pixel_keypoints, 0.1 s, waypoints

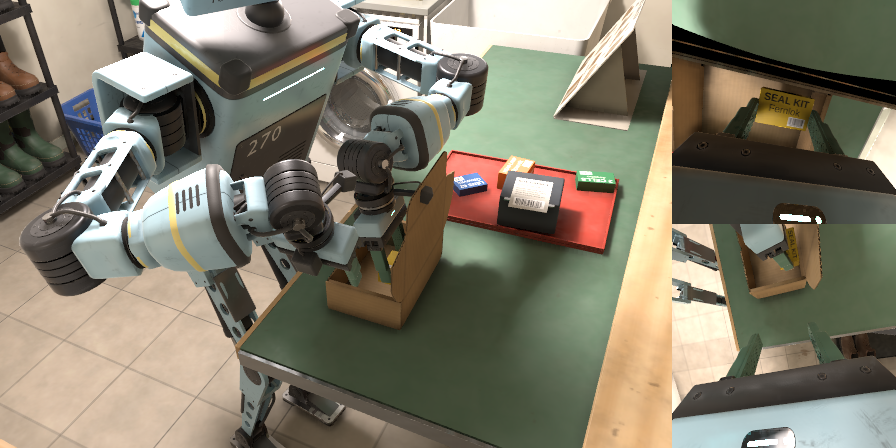R -5 71 965, 23 50 84, 90 22 -38, 65. L 105 70 1154, 27 83 48, -44 55 -71, 67. Base. Camera 1662, -5 -81 -59

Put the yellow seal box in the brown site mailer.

R476510501472559500522580500 L543501522550602525566564517 B499500500
